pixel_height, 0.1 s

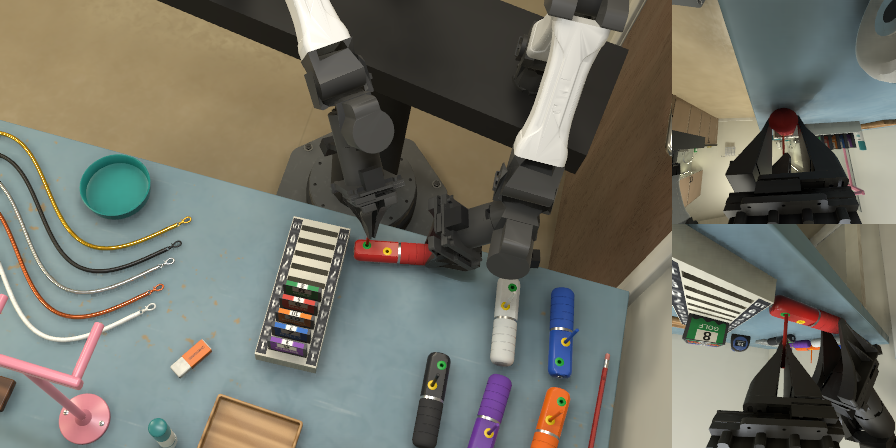R 86 1095 513, 27 65 -72, 93 2 36, 4. L 188 1148 499, -74 68 3, -4 0 -100, 34. Camera 1168, 3 90 43, 100 -3 0

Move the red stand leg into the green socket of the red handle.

R369231073499500499496 L432253020500500500490
